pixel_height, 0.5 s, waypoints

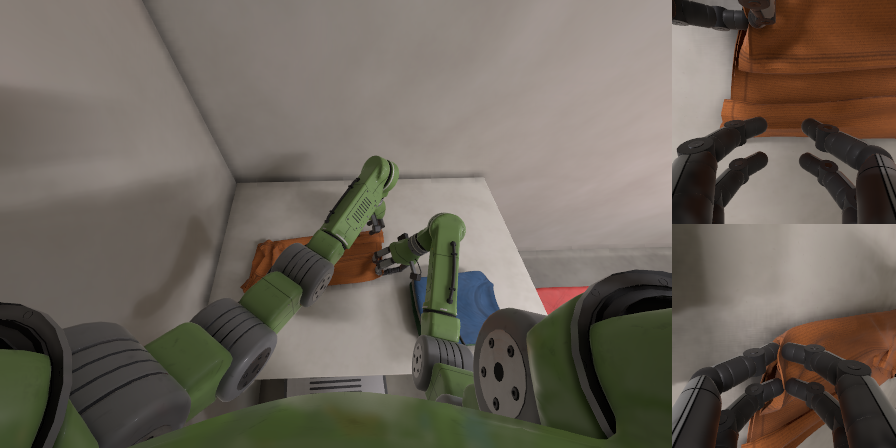R 140 741 299, -53 84 -6, -84 -54 -11, 0, tips 18 -10 144, 18 6 143, -18 8 144, -18 -7 144. L 92 702 422, -6 100 -1, -99 -6 -12, 30, tips 18 23 147, 18 -23 147, -18 -23 147, -18 23 146. Base. Head -3 58. Camera 778, 0 85 53, 100 0 0

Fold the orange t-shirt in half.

R379266037500500501500t500519490i500476486m500475486r500525485 L376228059500500505501t500500500i500500500m500500500r500500500 B500500500
